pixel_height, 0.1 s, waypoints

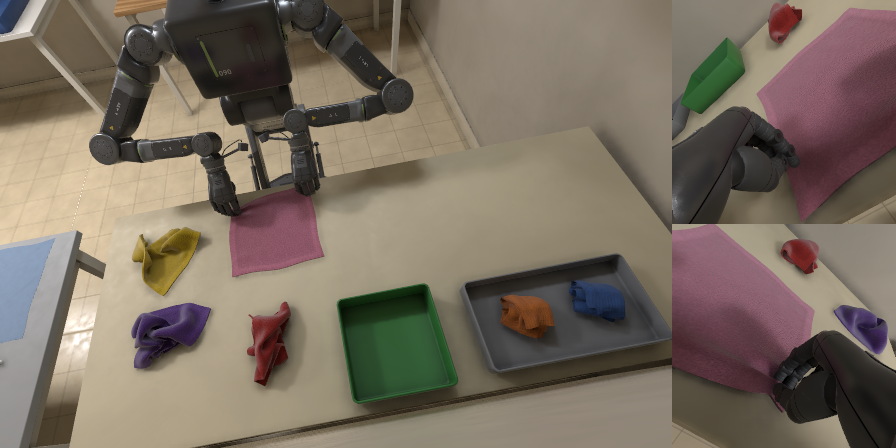R -418 894 585, 2 100 -9, 22 -9 -97, 0, tips 16 45 121, 20 60 126, 3 58 125, -13 54 122, -28 55 109. L -193 877 627, 1 100 -9, -11 9 99, 0, tips 15 -56 117, 24 -46 123, 4 -51 124, -13 -51 122, -28 -53 109. Base. Camera 910, -9 87 49, 99 10 0

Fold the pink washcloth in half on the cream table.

R236208015501500500500t503520490i499482493m501493497r500500500l500501500 L303190033t498516503i500489504m499489502r500485501l499486501 B500500500
